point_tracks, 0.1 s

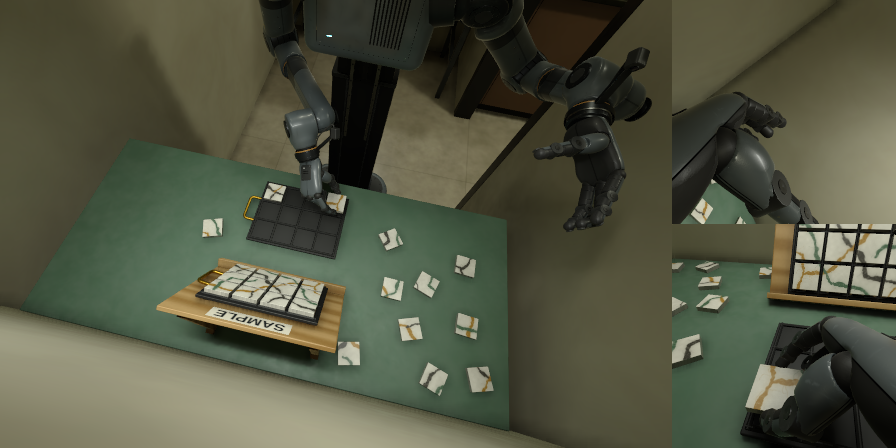R -8 -64 883, 53 47 71, -31 88 -35, 30, tips 17 15 124, 26 77 125, 6 45 64, -14 43 56. L 338 -56 462, -83 50 -26, -54 -84 9, 96, tips 17 13 122, 29 -106 123, 6 -107 125, -18 -107 121. Base. Camera 825, 5 -42 -91
0: (306.8, 175.7, 0.798)
1: (335.0, 192.6, 0.892)
2: (329.4, 207.9, 0.875)
3: (0.017, 0.015, 0.124)
4: (0.026, 0.077, 0.125)
5: (0.006, 0.045, 0.064)
6: (-0.014, 0.043, 0.056)
10: (615.0, 148.9, 0.492)
11: (542.1, 152.5, 0.467)
12: (589.9, 218.2, 0.457)
13: (0.017, 0.013, 0.122)
14: (0.029, -0.106, 0.123)
15: (0.006, -0.107, 0.125)
16: (-0.018, -0.107, 0.121)
base: (0.000, 0.000, 0.000)

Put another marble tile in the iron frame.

0: (307.1, 176.2, 0.801)
1: (334.3, 195.6, 0.892)
2: (330.3, 206.1, 0.879)
3: (0.019, 0.030, 0.122)
4: (0.024, 0.062, 0.122)
6: (-0.013, 0.043, 0.057)
10: (614.6, 148.7, 0.492)
11: (541.6, 152.3, 0.467)
12: (589.4, 218.0, 0.456)
